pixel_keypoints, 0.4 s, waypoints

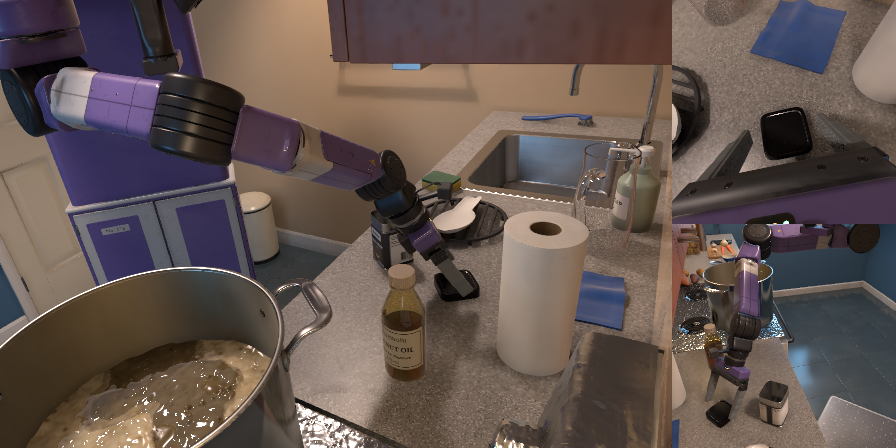R 232 94 950, 61 68 41, 9 46 -88, 100. Camera 588, -10 -88 -46

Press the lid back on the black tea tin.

R584523512608560510627610511
